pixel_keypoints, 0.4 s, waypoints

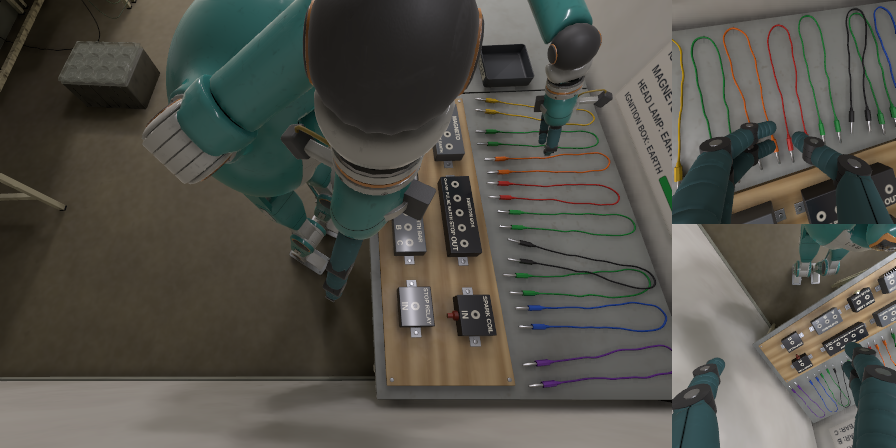R 35 8 359, 5 36 93, 50 -82 29, 126, tips 0 -75 146, 12 74 147, -12 74 147. L 487 -184 740, 34 51 79, -30 85 -43, 16, tips 0 17 145, 12 -16 146, -12 -16 146. Base. Camera 1580, -5 -36 -93

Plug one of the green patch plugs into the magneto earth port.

R536431500 L721248493692324518689302517t500500500i500500500m500500500 B500500500
